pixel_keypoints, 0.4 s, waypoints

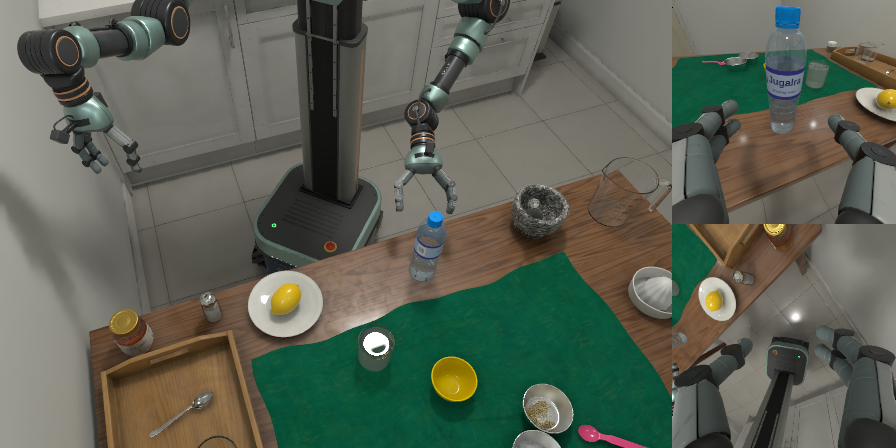R -429 -117 997, 16 70 69, -94 -10 32, 70, tips 0 -44 145, 12 43 146, -12 43 146. L 208 -43 1188, -2 94 -33, -100 -2 1, 100, tips 0 59 146, 12 -58 147, -12 -58 147. Camera 1800, 1 -61 -79

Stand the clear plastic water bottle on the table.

done
